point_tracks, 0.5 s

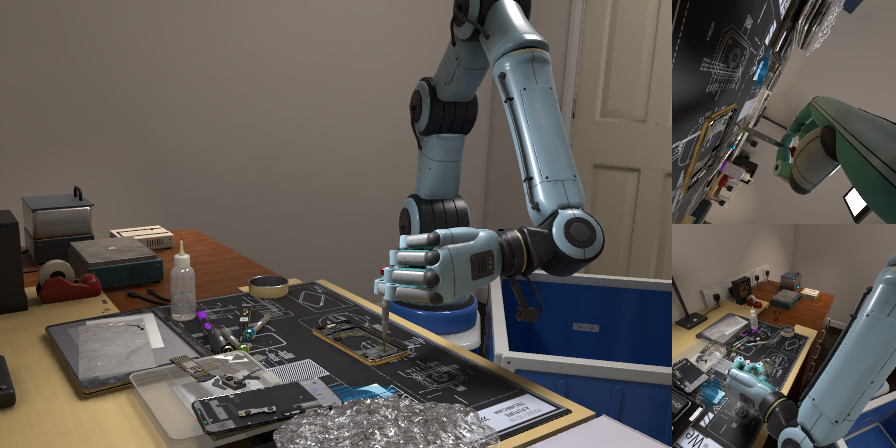R 56 76 854, -89 4 46, -44 18 -88, 0, tips 22 45 127, 22 64 130, 8 53 75, -12 51 67, -26 49 61. Camera 361, 2 -98 -21
0: (463.6, 278.6, 0.799)
1: (379.3, 276.9, 0.862)
2: (373.6, 280.8, 0.845)
3: (0.022, 0.045, 0.127)
4: (0.022, 0.064, 0.130)
5: (0.008, 0.053, 0.075)
6: (-0.012, 0.051, 0.067)
7: (-0.026, 0.049, 0.061)

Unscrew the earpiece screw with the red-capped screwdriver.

0: (463.3, 280.9, 0.798)
1: (379.1, 279.2, 0.862)
2: (373.4, 283.0, 0.845)
3: (0.023, 0.058, 0.120)
4: (0.025, 0.050, 0.120)
6: (-0.012, 0.052, 0.066)
7: (-0.025, 0.049, 0.061)
